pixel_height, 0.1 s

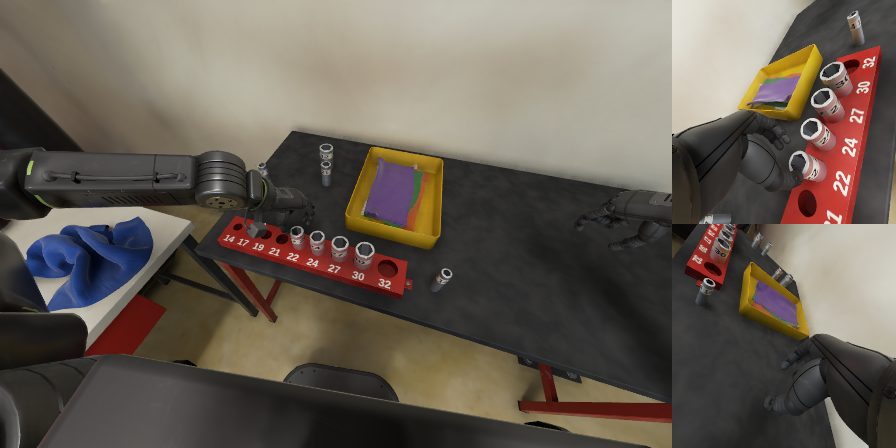R 466 327 229, 11 99 8, -61 0 80, 25, tips 12 13 105, 13 66 105, 5 37 62, -8 34 56, -18 33 50. L -88 401 311, -1 100 3, -80 1 -60, 37, tips 13 -14 104, 20 -64 105, 5 -64 105, -8 -34 56, -18 -33 50. Base. Head 8 52. Camera 504, 0 79 62, 100 0 0

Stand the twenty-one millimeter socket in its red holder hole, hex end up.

R597234178500500500499t500500500i500500500m500500500r500500499l500500500 L300208118500496500499t500500500i500500500m500500500r500500500l500500500 B500500500 E500500
